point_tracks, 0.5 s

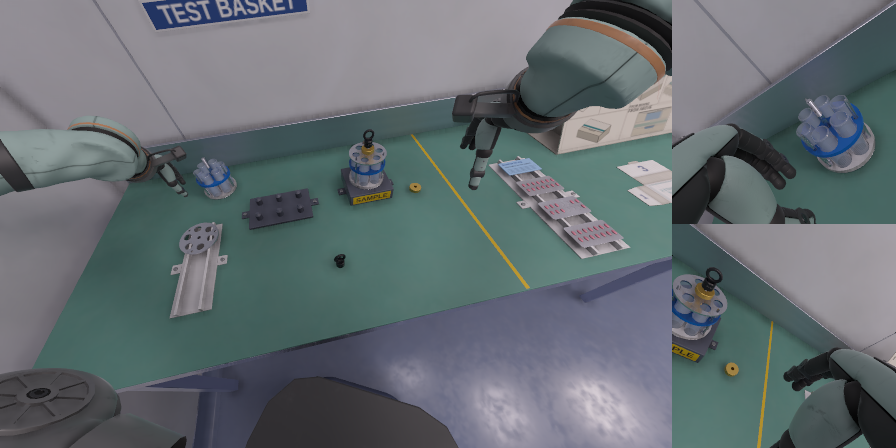R 212 -98 352, 6 60 79, 25 -78 58, 81, tips 13 -10 103, 18 89 104, 3 90 105. L -365 -88 528, 12 52 85, 57 66 -49, 29, tips 12 -18 105, 18 -60 106, 3 -61 106. Base. Camera 464, -6 -60 -80
0: (513.9, 74.2, 0.257)
1: (473.5, 182.2, 0.323)
2: (467.0, 142.3, 0.381)
3: (0.013, -0.010, 0.103)
4: (0.018, 0.089, 0.104)
5: (0.003, 0.090, 0.105)
10: (136.0, 144.1, 0.427)
11: (182.8, 192.0, 0.516)
12: (178.0, 179.8, 0.540)
13: (0.012, -0.018, 0.105)
14: (0.018, -0.060, 0.106)
15: (0.003, -0.061, 0.106)
base: (0.000, 0.000, 0.000)

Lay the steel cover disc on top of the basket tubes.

0: (513.7, 74.2, 0.257)
1: (473.3, 182.1, 0.324)
2: (466.8, 142.2, 0.382)
10: (147.6, 189.5, 0.425)
11: (186.7, 232.8, 0.510)
12: (182.8, 217.9, 0.536)
